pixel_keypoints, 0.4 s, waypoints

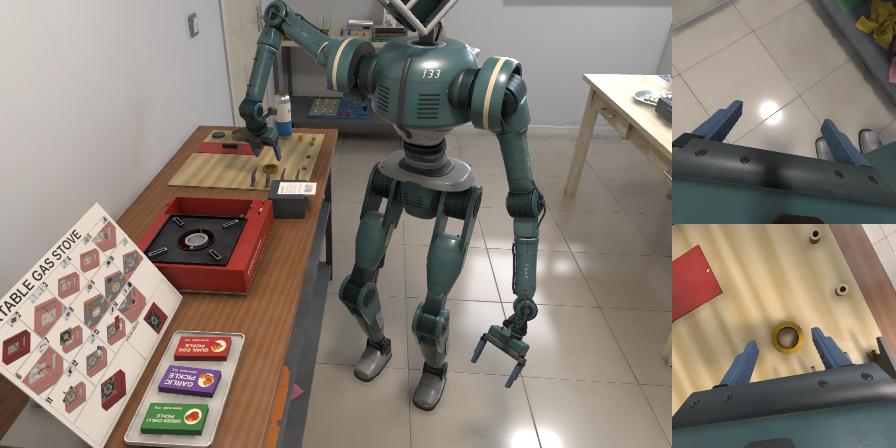R -238 -242 1788, 15 57 81, 93 19 -31, 74. L 450 426 1479, -41 90 16, -61 -40 69, 110. Base. Camera 1618, -1 -85 -53

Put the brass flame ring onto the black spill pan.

R423378513421410513444416513 L672664500 B500500500
